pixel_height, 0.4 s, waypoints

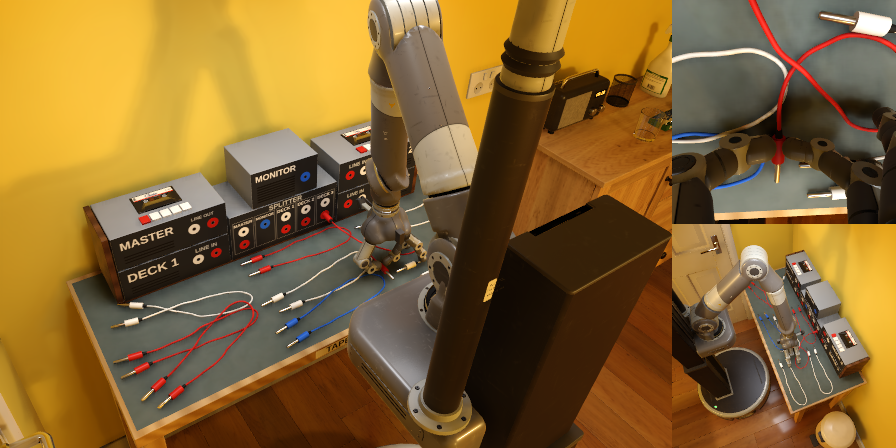R 158 980 1058, 6 100 4, 84 -7 54, 5, tips 0 -20 160, 30 97 176, 0 8 162, -30 99 174. Camera 996, 3 63 78, 100 -4 0

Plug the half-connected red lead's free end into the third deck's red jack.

R383253046500481500495t500522485i500498500m500468475r500495502
